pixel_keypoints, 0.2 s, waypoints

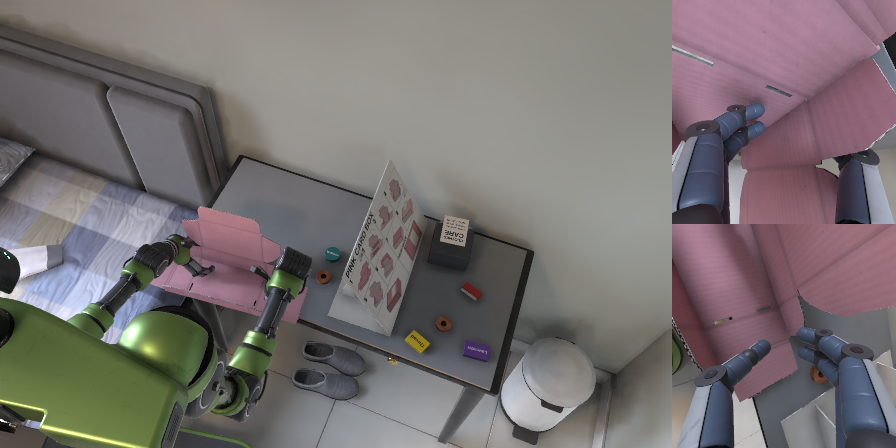R -171 162 1714, -14 -1 99, 48 -88 6, 28, tips 0 -23 146, 12 22 147, -12 22 147. L -395 111 1833, 54 31 78, -21 -85 49, 42, tips 0 30 146, 12 -29 146, -12 -29 147. Base. Camera 1633, 1 -55 -84

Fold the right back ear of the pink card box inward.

R457575530446581526453563528t500500500i500500500m500500501 L343541505370542506372573504t500498500i500485503m500500500 B500500500
